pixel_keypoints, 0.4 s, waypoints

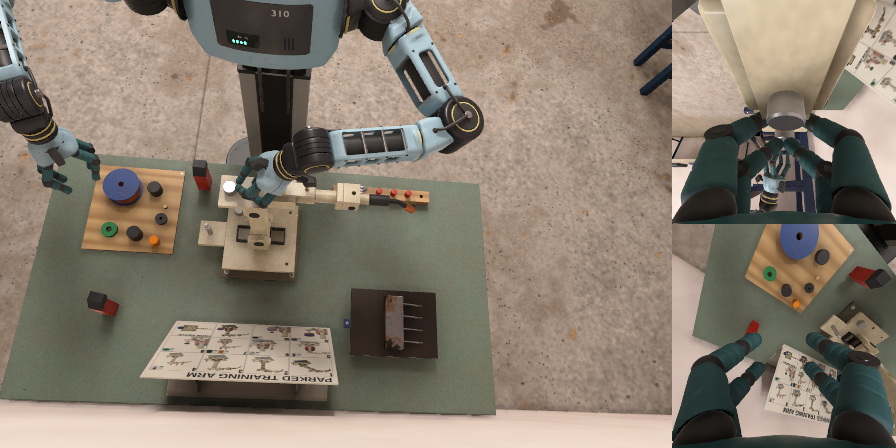R -557 -103 1008, 3 53 85, 84 -48 26, 45, tips 19 -31 131, 19 30 131, -19 30 131, -19 -30 131. L -186 -79 985, -66 23 72, -4 94 -33, 17, tips 18 17 130, 19 -16 130, -19 -8 131, -19 7 131. Base. Camera 1325, 11 -33 -94

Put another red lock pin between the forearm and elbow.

R213372500227439499259417501t500501499i500500500m500500500r500499500 L455387429418434433421401438t500505501i500494500m500486500r500514500 B500500500
